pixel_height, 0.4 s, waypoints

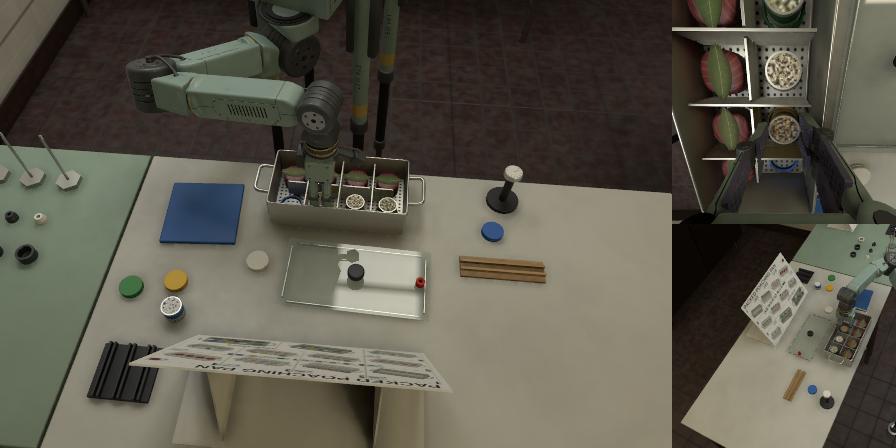R -27 870 680, 0 100 0, -11 0 -99, 38. Base. Camera 933, 0 82 57, 100 0 0

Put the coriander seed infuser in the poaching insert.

R321191073500500500515 B500500500
